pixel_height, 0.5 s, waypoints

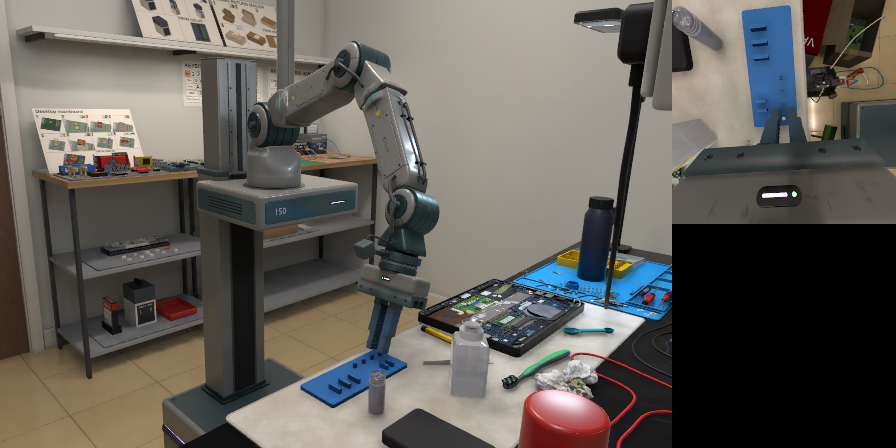R 78 378 772, -23 94 -25, -71 1 70, 12. Base. Camera 409, 1 23 97, 100 -2 0

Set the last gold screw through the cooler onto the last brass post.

R377342032 B500500501
